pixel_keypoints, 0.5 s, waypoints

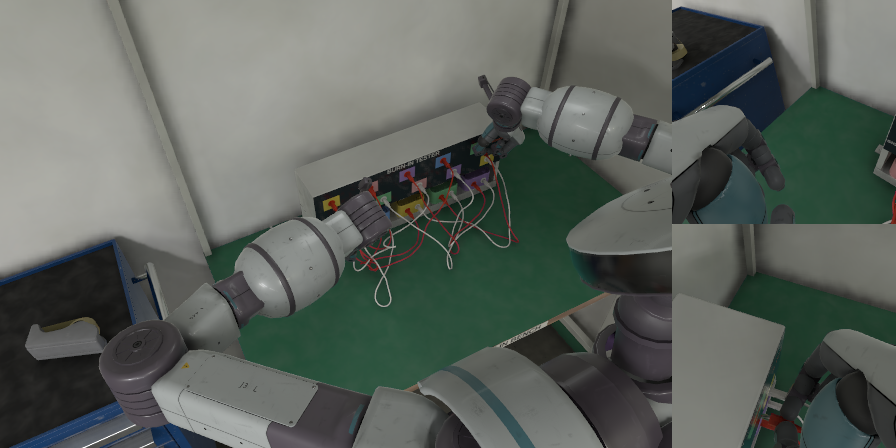R 396 -184 1517, -41 52 74, 87 -2 50, 0, tips 25 45 133, 27 69 135, 9 56 78. L -6 81 1263, 25 42 87, 97 -11 -23, 7, tips 24 -38 133, 26 -78 135, 9 -54 92. Base. Camera 1190, -8 -68 -73

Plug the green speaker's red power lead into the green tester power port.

R673351504640393503647394505t502507497i501493496m500500499 L481522500t500500500i500500500m500499499 B500500500
